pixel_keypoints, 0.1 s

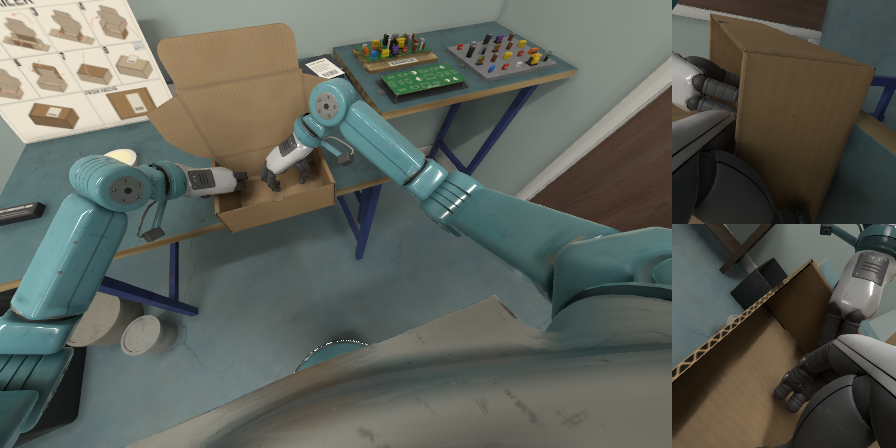R -113 -100 546, -7 36 93, -95 26 -17, 45, tips 15 17 125, 21 78 126, 4 76 125. L -258 -88 530, -22 -10 97, -95 25 -19, 23, tips 15 -30 123, 21 -70 125, 4 -66 124. Base. Camera 1219, 0 -51 -86

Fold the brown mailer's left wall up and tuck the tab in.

R448396525469437520441447520t503499500i500502500m500499500 L373437503385445506396441499t502485496i500512498m501506499
